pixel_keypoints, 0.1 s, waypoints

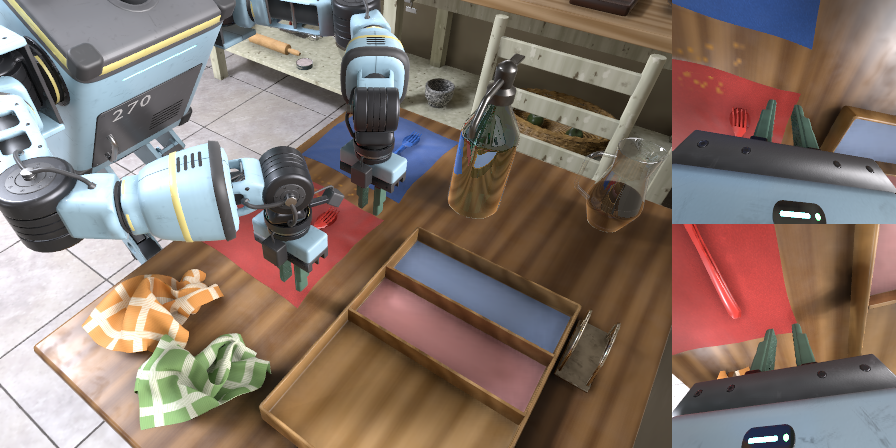R -70 89 820, 0 71 70, 79 43 -43, 23. L 65 -37 944, 1 70 71, 79 43 -43, 23. Base. Camera 1446, 0 -71 -71

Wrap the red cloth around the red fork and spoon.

R453505504 L535398503542480503524465502 B501500500
